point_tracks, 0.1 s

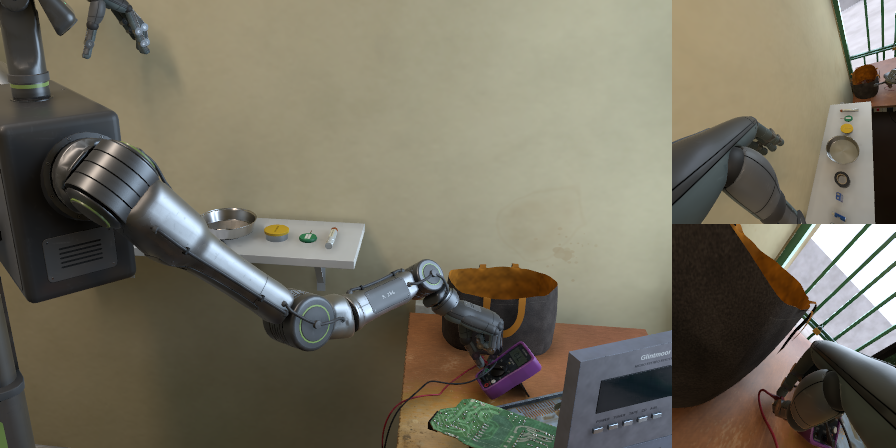R 332 304 1538, 17 95 26, 98 -15 -11, 0, tips 18 45 148, 20 66 149, 8 52 76, -11 49 69, -26 49 62. L -510 -404 1600, 0 93 38, -80 22 -55, 114, tips 18 13 147, 25 -124 148, 5 -124 149, -15 -125 145, -33 -123 122. Camera 889, 0 -93 -38
0: (477.8, 309.9, 1.507)
1: (479.7, 360.0, 1.539)
2: (488.7, 358.8, 1.537)
3: (0.018, 0.045, 0.148)
4: (0.020, 0.066, 0.149)
5: (0.008, 0.052, 0.076)
6: (-0.011, 0.049, 0.069)
7: (-0.026, 0.049, 0.062)
10: (108.9, -5.6, 1.555)
11: (86.2, 51.3, 1.563)
12: (142.9, 46.5, 1.637)
13: (0.018, 0.013, 0.147)
14: (0.025, -0.124, 0.148)
15: (0.005, -0.124, 0.149)
16: (-0.015, -0.125, 0.145)
17: (-0.033, -0.123, 0.122)

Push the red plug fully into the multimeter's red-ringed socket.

3: (0.020, 0.054, 0.145)
4: (0.021, 0.058, 0.146)
5: (0.008, 0.053, 0.074)
6: (-0.012, 0.050, 0.067)
7: (-0.025, 0.049, 0.061)
10: (108.9, -5.6, 1.555)
11: (86.2, 51.3, 1.563)
12: (142.9, 46.4, 1.637)
